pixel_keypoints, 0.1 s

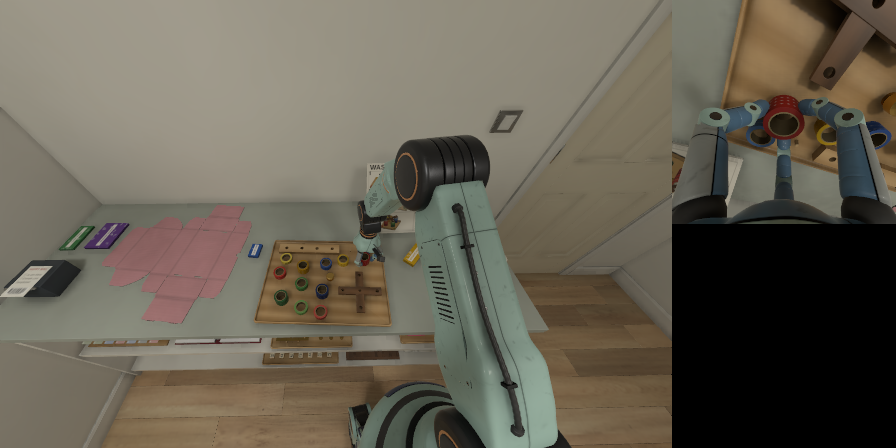R 108 130 860, 0 67 74, -100 -7 7, 39, tips 0 -27 146, 24 13 146, -25 14 146. Base. Head -8 48. Camera 766, 0 -67 -74

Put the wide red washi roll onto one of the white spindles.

R537511465539543469527541468t500512495i483491492m516491493 B500500500
